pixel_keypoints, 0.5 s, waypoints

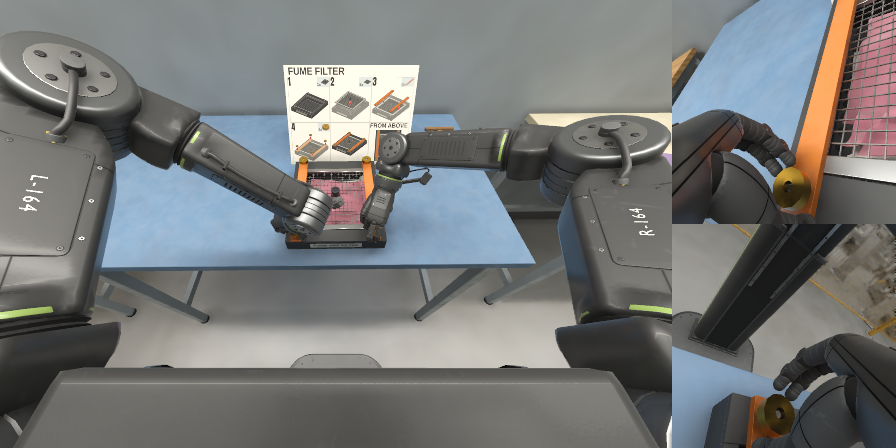R 106 16 581, -1 57 82, -42 74 -52, 40, tips 12 13 104, 19 65 105, 5 65 105, -8 34 55, -18 33 50. L -104 19 580, 2 58 82, 72 56 -41, 39, tips 12 -13 105, 20 -65 105, 5 -66 105, -8 -34 55, -18 -32 50. Base. Head 0 55. Camera 553, 0 -57 -82

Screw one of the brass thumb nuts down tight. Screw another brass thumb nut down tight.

R548461498542492503537523493t500500500m500500500r500500499l500500500 L450464495466516503451502491t500500500i500500500m500500500r500500500l500500500 B500500500
